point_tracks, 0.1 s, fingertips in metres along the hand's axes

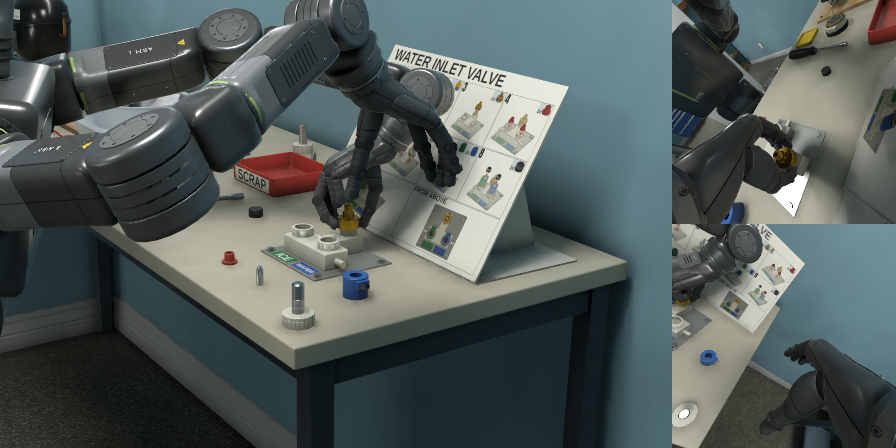R 70 -51 1324, -1 95 31, 85 -16 50, 96, tips 15 -12 123, 21 106 124, 4 106 125, -13 107 122, -28 104 102. L 20 -8 1664, -2 95 31, 100 4 -6, 26, tips 14 -26 124, 24 -67 126, 6 -69 126, -10 -43 56, -22 -42 51. Camera 564, 1 -95 -31
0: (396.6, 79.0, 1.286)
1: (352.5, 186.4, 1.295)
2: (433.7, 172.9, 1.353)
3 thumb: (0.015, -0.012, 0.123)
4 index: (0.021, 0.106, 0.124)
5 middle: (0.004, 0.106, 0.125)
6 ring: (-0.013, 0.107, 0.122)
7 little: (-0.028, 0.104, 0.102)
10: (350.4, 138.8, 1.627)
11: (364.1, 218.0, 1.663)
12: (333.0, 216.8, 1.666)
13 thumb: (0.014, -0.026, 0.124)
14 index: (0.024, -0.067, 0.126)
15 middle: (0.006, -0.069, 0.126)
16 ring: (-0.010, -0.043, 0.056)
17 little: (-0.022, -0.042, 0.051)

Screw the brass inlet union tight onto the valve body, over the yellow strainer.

0: (396.9, 79.1, 1.287)
1: (352.9, 186.5, 1.295)
2: (434.0, 173.0, 1.353)
10: (351.1, 133.8, 1.624)
11: (365.3, 212.0, 1.666)
12: (333.7, 213.4, 1.657)
16 ring: (-0.011, -0.043, 0.056)
